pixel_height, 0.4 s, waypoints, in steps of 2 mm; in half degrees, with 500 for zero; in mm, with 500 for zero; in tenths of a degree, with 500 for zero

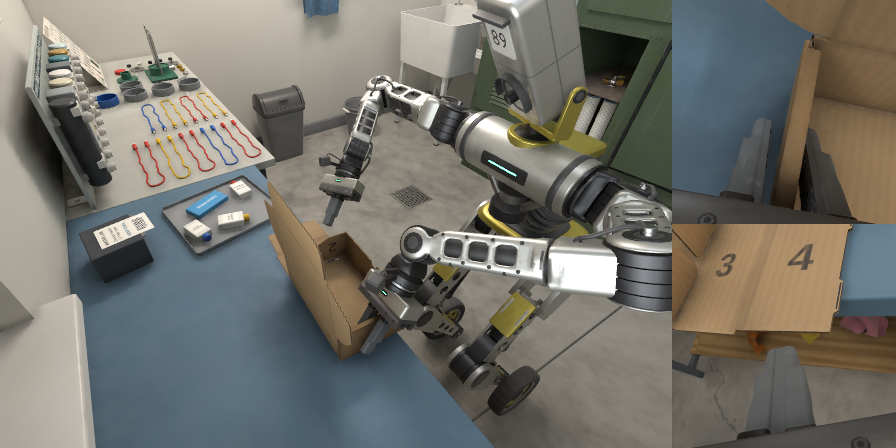R -33 623 756, -38 61 -69, -77 20 60, 0. L 38 599 382, -48 80 -36, -49 9 87, 21. Base. Camera 1428, -1 64 77, 100 2 0

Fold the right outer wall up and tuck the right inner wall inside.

R327221402500500500500 L361338415507501507488 B500500500
